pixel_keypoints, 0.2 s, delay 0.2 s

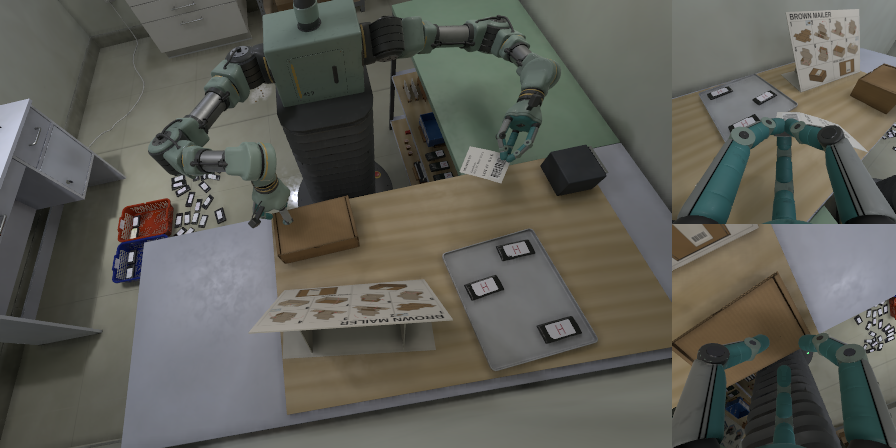R -158 -28 880, 4 44 90, -66 -66 36, 40, tips 0 -28 147, 24 14 146, -24 14 146. L 456 -179 839, -38 92 -2, -90 -37 -23, 0, tips 0 8 146, 6 -2 147, -7 -4 147. Base. Camera 1785, -13 -42 -90

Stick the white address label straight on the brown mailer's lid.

R433449500450496498436472502t500500500i501500500m500500500 L650372478618425499624432497t500491495i485507491m513507492 B500500500
